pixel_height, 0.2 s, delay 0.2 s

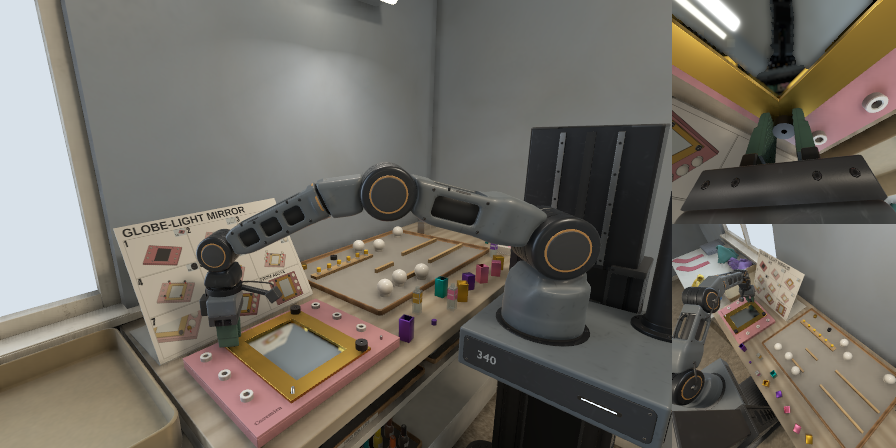R -233 405 652, 0 100 -1, 12 -1 -99, 23. Base. Camera 450, -1 25 97, 100 3 0

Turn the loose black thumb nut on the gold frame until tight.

R229335044499488500515 B500500500
